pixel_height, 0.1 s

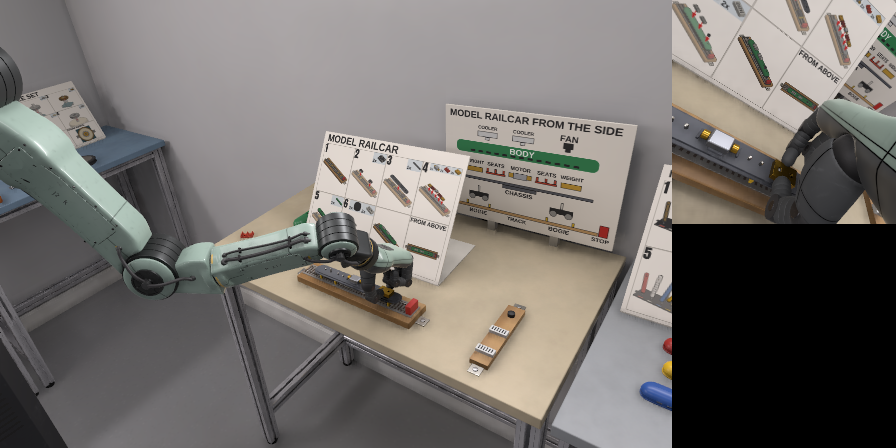R 33 684 846, 3 100 3, 73 -5 68, 7, tips 23 37 129, 24 72 131, 8 54 75, -13 52 68. Base. Camera 723, -6 51 86, 99 12 0

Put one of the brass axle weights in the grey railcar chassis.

R386293040500500500493t500502499i500497498m500500500r500500500 B500500500
